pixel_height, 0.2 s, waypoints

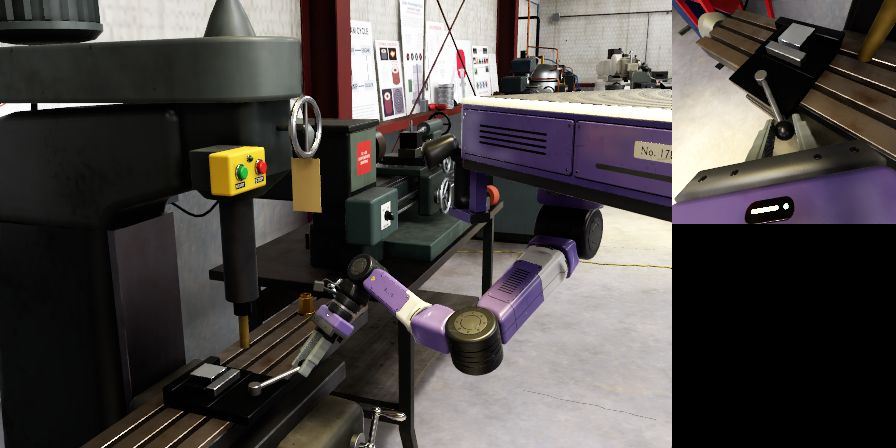R -96 670 1416, -60 75 -27, -39 2 92, 31. Camera 720, -1 23 97, 100 3 0

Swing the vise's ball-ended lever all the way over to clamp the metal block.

R299364051502503502495
